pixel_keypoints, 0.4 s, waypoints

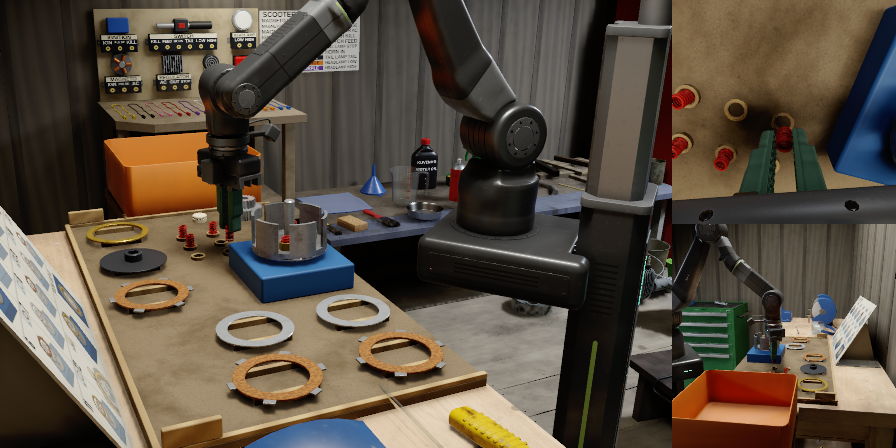R -178 -2 1270, -2 95 32, 73 23 -64, 14. Base. Camera 1357, 2 -95 -32

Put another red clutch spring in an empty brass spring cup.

R403333452401440454409446453 B500500500
